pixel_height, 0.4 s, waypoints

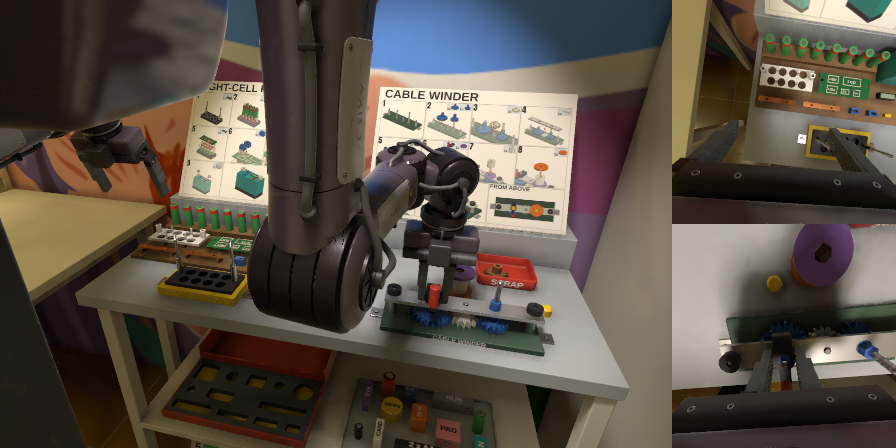R 166 397 568, 0 100 0, 97 0 -23, 26. L -381 273 730, 7 94 34, 98 0 -19, 110. Base. Camera 457, 0 43 90, 100 -1 0

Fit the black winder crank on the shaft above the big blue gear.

R432293059500499501540 L133186184 B500500500
